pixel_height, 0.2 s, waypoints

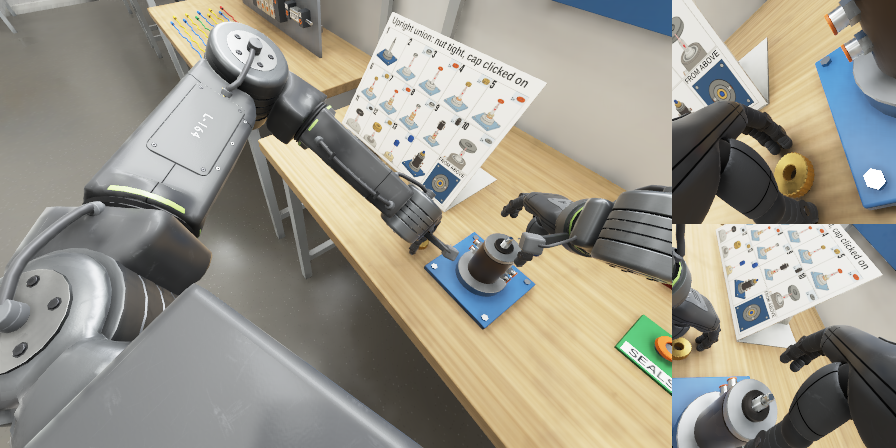R 283 377 258, 1 99 10, 14 -10 99, 74, tips 13 -4 104, 20 83 106, 5 83 105, -9 34 55, -18 33 50. L 181 518 343, 0 100 1, -61 0 -79, 53, tips 13 -5 104, 20 -69 105, 5 -73 105, -9 -34 52, -18 -34 47. Base. Camera 529, 0 80 60, 100 0 0

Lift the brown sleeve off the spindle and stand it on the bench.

R511237141500500500499t500500500i500500500m500500500r500500499l500500500 L421235024500500500501t500498500i500499500m500499500r500501503l500501503 B500500500
